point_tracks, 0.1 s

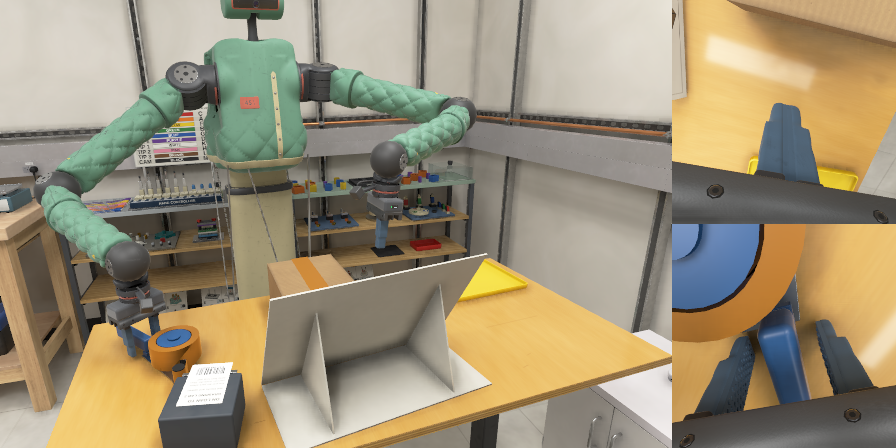R -444 280 995, 3 95 30, -59 26 -77, 50. L 111 47 1075, -7 96 27, -31 -28 91, 0. Base. Camera 570, -3 -95 -30
0: (134.2, 296.8, 0.960)
1: (156.8, 336.8, 1.022)
2: (128.7, 351.0, 0.969)
10: (384.0, 194.9, 1.042)
11: (377.8, 240.6, 1.084)
12: (381.0, 243.1, 1.066)
base: (0.000, 0.000, 0.000)

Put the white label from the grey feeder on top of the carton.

0: (133.3, 291.8, 0.957)
1: (156.0, 332.2, 1.019)
2: (127.8, 346.2, 0.966)
10: (384.0, 194.7, 1.043)
11: (377.7, 240.3, 1.084)
12: (381.0, 242.9, 1.066)
